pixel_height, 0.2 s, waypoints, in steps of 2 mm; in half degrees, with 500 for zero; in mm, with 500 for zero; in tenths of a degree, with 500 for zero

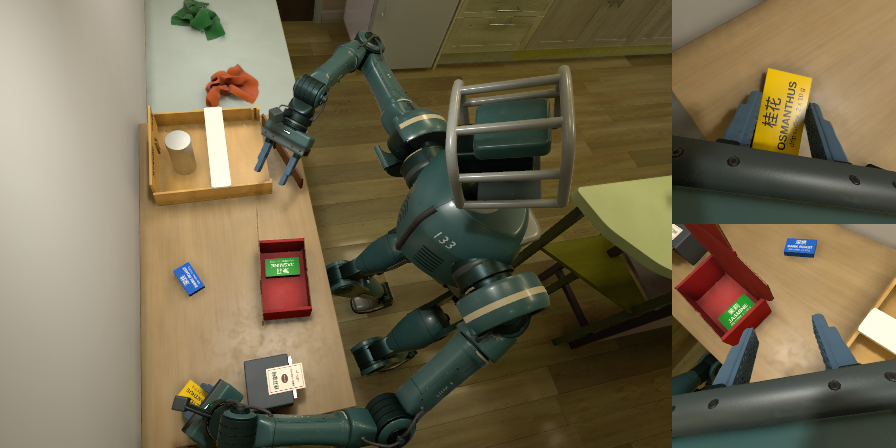R -40 830 583, -37 68 -64, -87 -1 49, 57. L -160 987 98, -49 82 31, 54 0 84, 46. Base. Camera 1817, 12 87 48, 99 -14 0

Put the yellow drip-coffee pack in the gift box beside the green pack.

R270173493 L196399419500499500497
